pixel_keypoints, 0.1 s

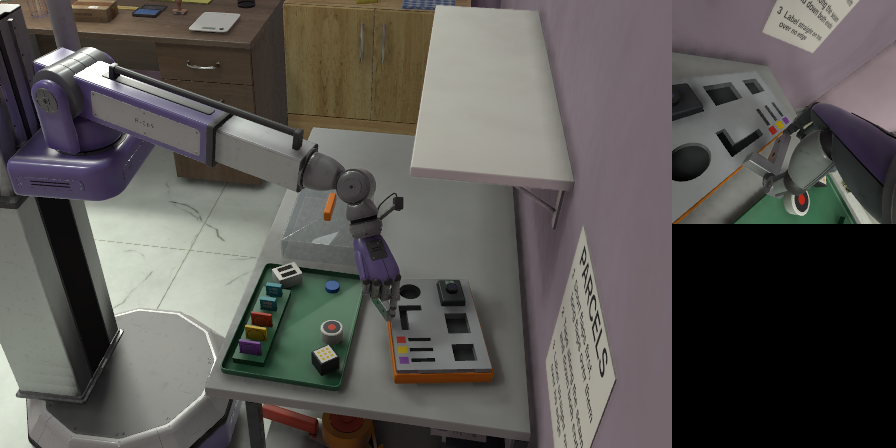R 94 147 1323, 0 80 60, 38 55 -74, 36, tips 15 8 122, 16 86 123, 7 32 70, -8 29 64, -17 31 57. Base. Camera 997, 0 -80 -59

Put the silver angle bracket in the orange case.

R556539502550599498555619506t501523497i502477499m500500500r500500499l500500501
